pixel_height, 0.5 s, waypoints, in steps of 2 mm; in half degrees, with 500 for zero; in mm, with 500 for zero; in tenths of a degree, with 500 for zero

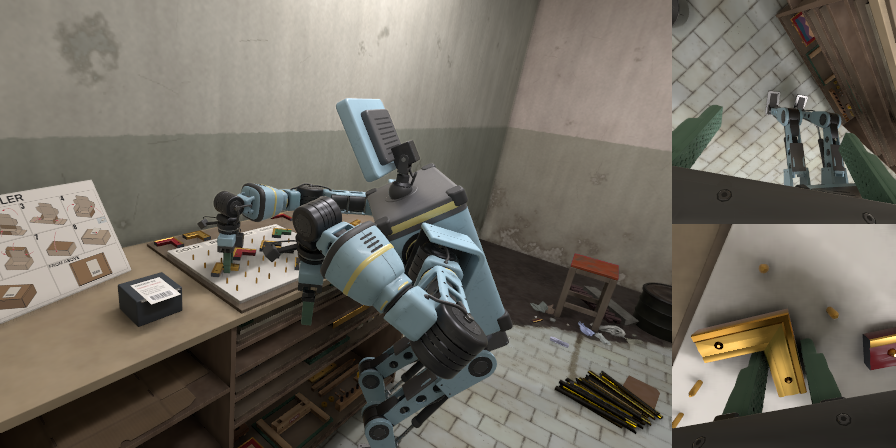R -282 588 1138, 0 100 0, -7 0 100, 32. L -11 443 747, -1 97 26, -1 -26 97, 110. Base. Camera 1486, 4 34 94, 99 -11 0

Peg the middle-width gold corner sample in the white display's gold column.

R222260461500500500501 L308297521 B500500500
